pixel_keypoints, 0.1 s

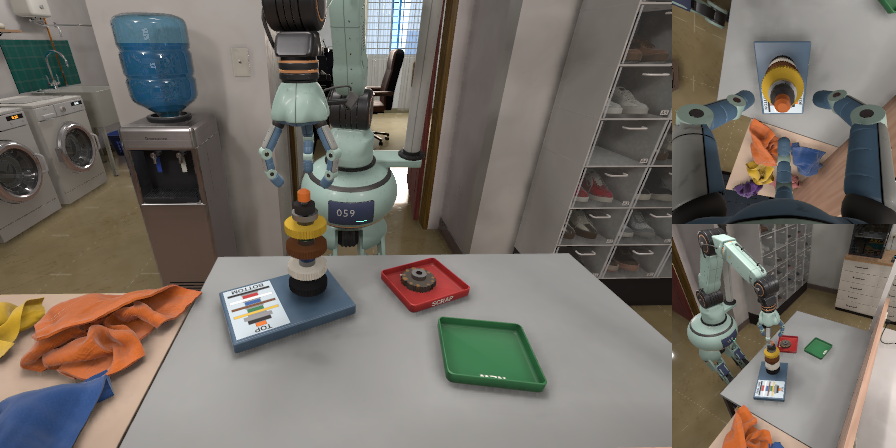R -55 -85 593, 0 89 46, -8 46 -89, 73, tips 0 -45 146, 39 22 147, -38 22 146. Base. Camera 480, 0 -89 -46

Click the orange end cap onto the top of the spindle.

R462278468470383477461407465t500500500i501500500m500500500 B500500500
